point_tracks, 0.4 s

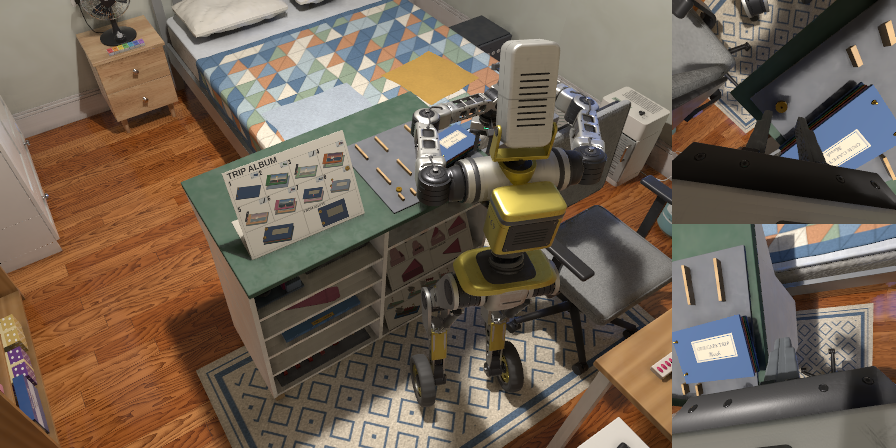R 581 -441 2125, -28 51 81, 78 -38 50, 0. L 529 -275 2020, 1 68 73, -94 -23 23, 33. Base. Camera 2245, -3 -66 -75
0: (504.0, 85.0, 2.027)
1: (485.6, 108.0, 2.120)
2: (489.0, 106.6, 2.130)
10: (487.3, 120.1, 1.933)
11: (473.6, 145.7, 2.026)
12: (488.3, 148.7, 2.014)
base: (0.000, 0.000, 0.000)

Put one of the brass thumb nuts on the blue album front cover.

0: (504.0, 85.1, 2.027)
1: (485.7, 108.0, 2.120)
2: (489.0, 106.6, 2.130)
10: (486.6, 126.6, 1.953)
11: (473.4, 151.7, 2.047)
12: (488.1, 153.6, 2.038)
